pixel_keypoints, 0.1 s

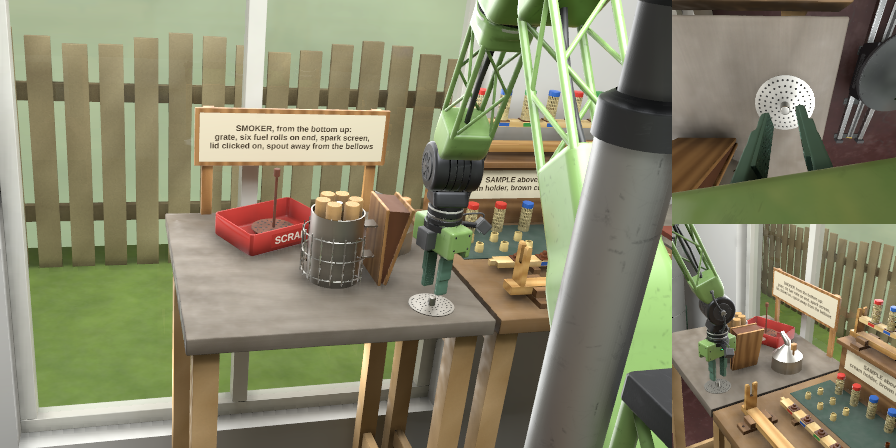R 181 122 1432, -9 92 38, 50 37 -78, 30. Base. Camera 681, 9 -92 -39

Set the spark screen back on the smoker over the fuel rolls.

R604522505587601505603618505
